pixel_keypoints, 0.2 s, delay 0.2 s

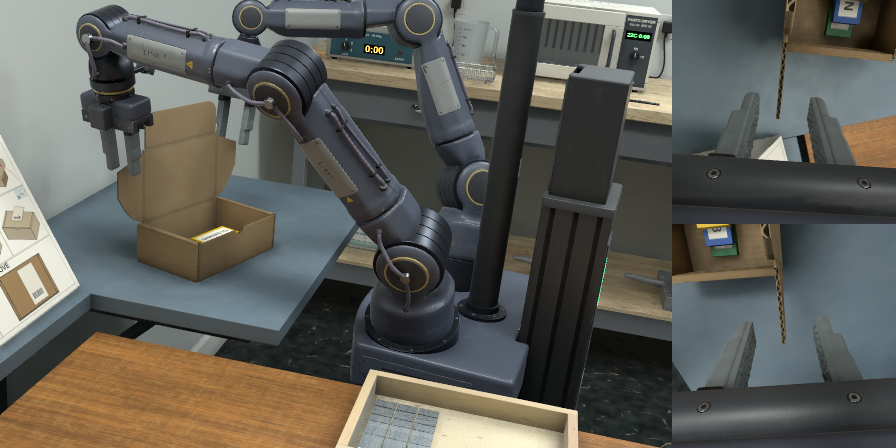R -198 -169 1700, -17 97 19, -85 -24 47, 44. L -349 -98 1459, 1 88 47, 85 24 -46, 37. Base. Camera 617, 9 -94 -34

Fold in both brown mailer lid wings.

R404295503403391506386384499 L282331509299436512283429506 B500500500
